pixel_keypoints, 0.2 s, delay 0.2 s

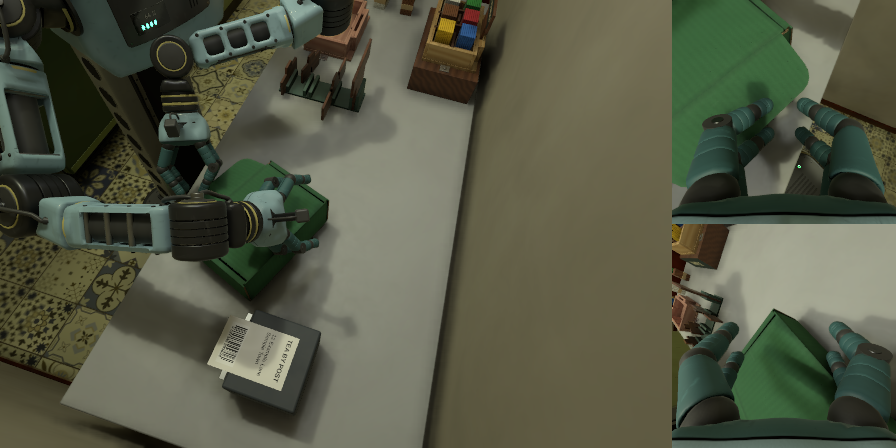R -63 -20 643, 47 -12 88, 12 99 7, 94, tips 19 -55 131, 19 55 131, -19 58 130, -19 -56 131. L -268 -71 698, 3 94 33, -99 8 -12, 24, tips 19 21 132, 19 -19 131, -19 -19 130, -19 21 131. Base. Camera 653, 7 -49 -87

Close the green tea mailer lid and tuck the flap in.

R422495493467432488467534501t500500500i500501499m500494501r500500500 L352333483345435472372435471i500495501m500497502r500500500
